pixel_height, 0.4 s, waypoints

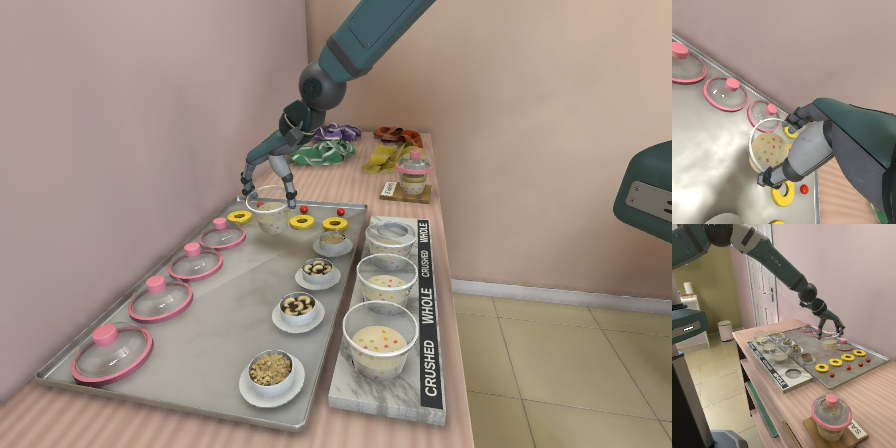R -132 273 636, 0 100 0, -91 0 42, 80, tips 15 1 125, 21 97 125, 4 95 125. Base. Camera 375, -1 46 89, 100 2 0

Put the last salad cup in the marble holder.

R284180138500503500485t500511500i500493501m500498500 B500500500
